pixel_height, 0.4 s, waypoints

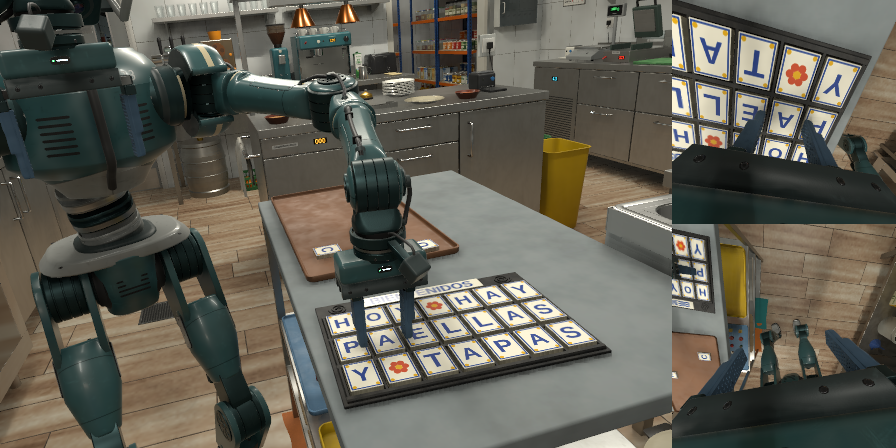R -305 102 560, 0 100 0, -83 0 -56, 110. L 30 377 561, 0 100 1, -98 0 -19, 52. Base. Camera 404, -3 36 93, 100 9 0

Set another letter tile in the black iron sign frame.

L381319044500502500500 B500500500
